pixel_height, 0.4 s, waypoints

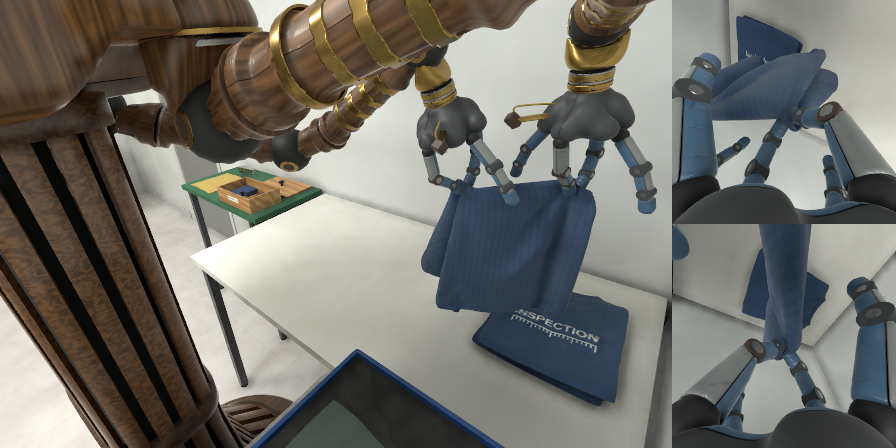R 430 268 594, 15 99 8, 86 -17 49, 0, tips 0 -5 179, 115 0 177, -4 15 179, -115 0 177. L 250 267 653, 37 93 7, -86 37 -35, 1, tips 0 19 178, 116 0 177, 2 -2 175, -116 0 177. Base. Camera 694, -4 47 88, 100 8 0

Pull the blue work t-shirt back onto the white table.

R541178428497469503499t500523483i500500499m505466476r500500500 L446183429493470506499t500480487i499500500m498526479r500500500 B500500500
